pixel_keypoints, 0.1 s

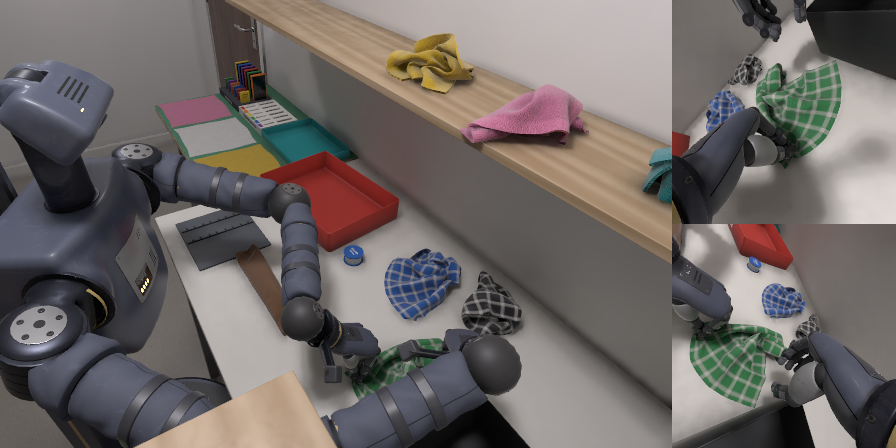R 196 263 755, -2 78 62, 18 -61 77, 28, tips 14 25 124, 21 68 125, 4 67 125, -13 69 121, -27 71 109. L 45 298 868, -1 78 62, -94 20 -28, 0, tips 13 -41 126, 24 -46 124, 6 -51 126, -10 -43 56, -22 -42 51. Base. Camera 1588, 1 -78 -62

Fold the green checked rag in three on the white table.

R624659501610744499611705504t500500500i500500500m500500500r500500500l500500500 L523664504515723503527717505t507459480i493516492m497519488r500500500l501500499
